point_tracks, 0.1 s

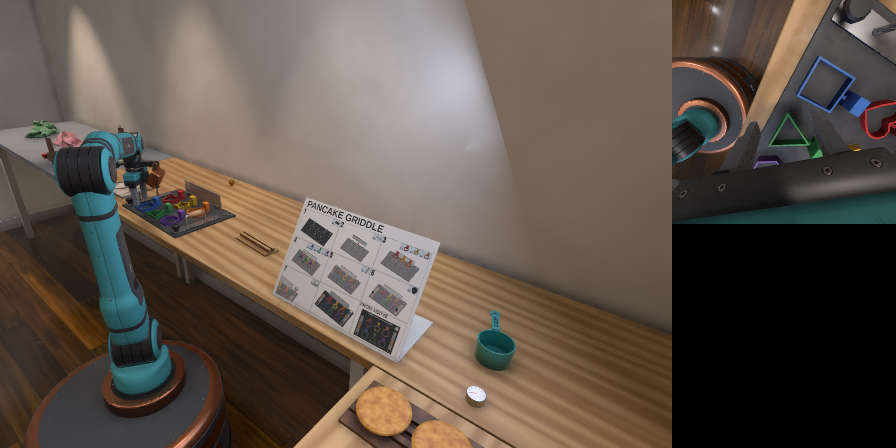R -783 -100 1578, -4 90 44, -1 -44 90, 63. Base. Camera 695, 3 -90 -43
0: (133.9, 169.2, 1.525)
1: (134.9, 201.9, 1.541)
2: (144.0, 194.1, 1.615)
base: (0.000, 0.000, 0.000)

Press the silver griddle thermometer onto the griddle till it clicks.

0: (140.5, 173.6, 1.479)
1: (141.9, 207.3, 1.494)
2: (150.8, 198.9, 1.568)
